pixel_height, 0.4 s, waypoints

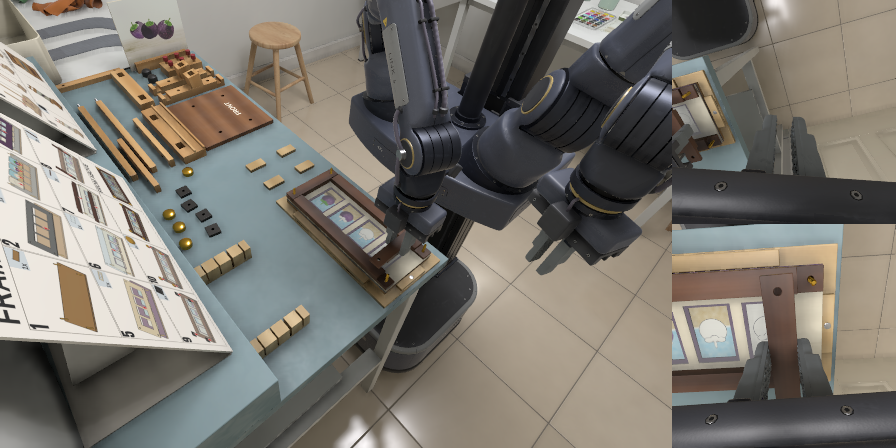R 155 559 428, 0 100 1, 68 0 -73, 23. L 316 419 303, -1 100 -1, 37 0 -93, 13. Base. Camera 634, 5 77 64, 100 -7 0

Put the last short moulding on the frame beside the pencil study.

R401244075499503500490 L540259215 B500500500
